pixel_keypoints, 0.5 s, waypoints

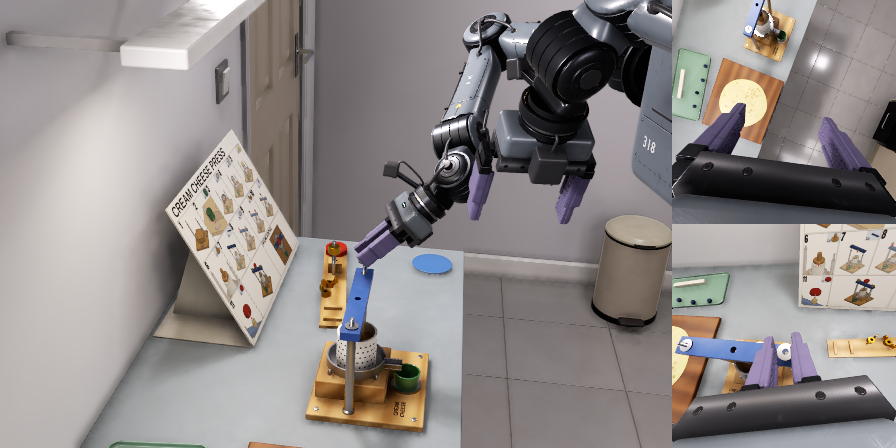R 51 51 1475, -76 62 21, -11 -43 90, 21. L 211 -20 977, -9 69 72, 100 4 8, 94. Base. Camera 907, 3 -90 -44

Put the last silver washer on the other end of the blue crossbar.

R581483502530555504526540501 B500500500
